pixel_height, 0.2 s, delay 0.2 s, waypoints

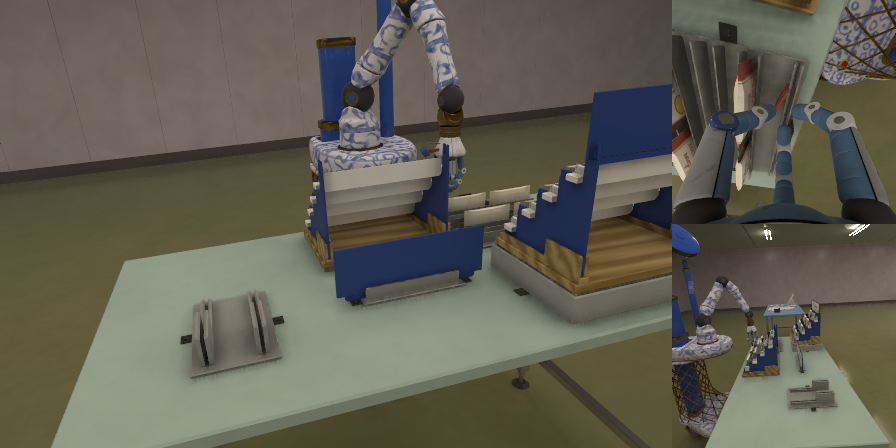R 312 410 1307, -1 100 -3, 5 4 100, 22, tips 0 -19 147, 16 10 146, -16 10 146. Base. Camera 492, -2 36 93, 100 7 0

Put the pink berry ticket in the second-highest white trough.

R449194052500501500499t500500500i500500500m500500500 B500500500
